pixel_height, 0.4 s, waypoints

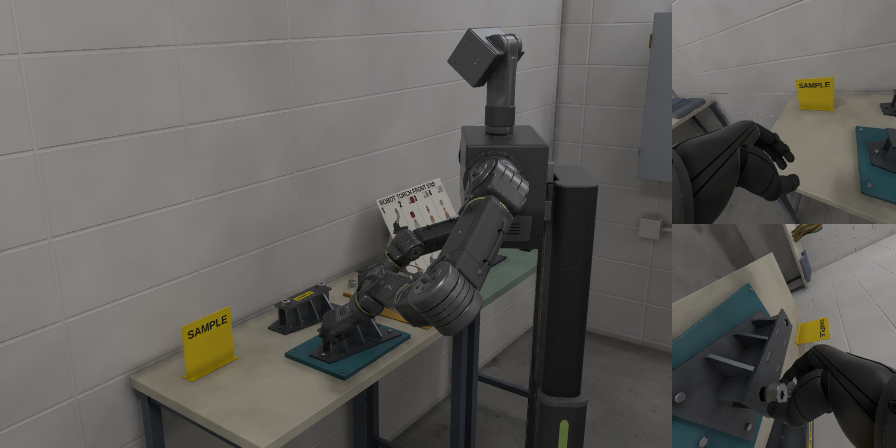R 64 758 1743, -26 90 36, -82 -1 -57, 12, tips 13 22 104, 13 56 105, 5 38 53, -9 35 47, -18 35 43. L -14 680 1368, -1 89 45, 100 -1 5, 14, tips 13 -26 104, 20 -52 105, 5 -52 105, -9 -33 56, -18 -33 50. Base. Camera 870, -1 29 96, 100 3 0

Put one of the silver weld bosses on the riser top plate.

R366302108500500500488t501514496i502486496r500500500l500500500 L337336190500500500501t500500500i500499500m500500500r500500500l500500500 B500500500
